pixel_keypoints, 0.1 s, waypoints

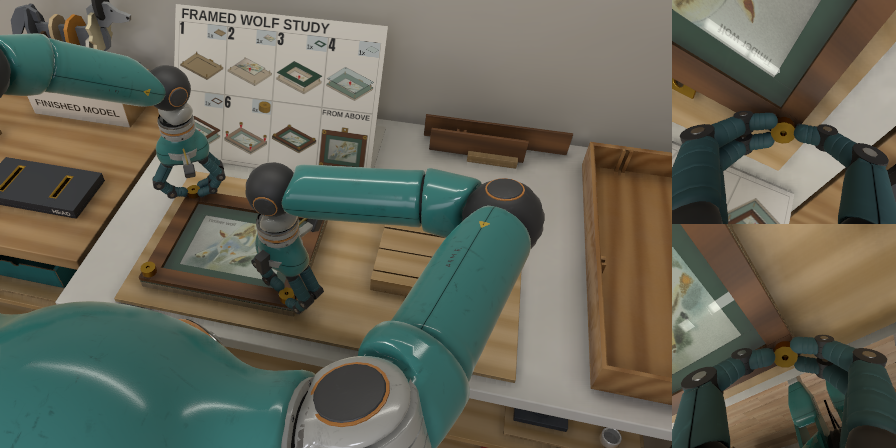R -78 115 987, 3 69 73, 76 46 -46, 16, tips 0 -17 129, 12 14 130, -12 17 131. L -267 -57 1155, 1 69 73, -96 22 -19, 17, tips 0 18 129, 12 -14 129, -12 -17 131. Base. Camera 1636, -2 -69 -73

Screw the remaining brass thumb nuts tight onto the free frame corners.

R445533499452599498451615500t500504498i500497499m500492496 L345379500353451507362457493t500494498i500503499m500507497 B500500500
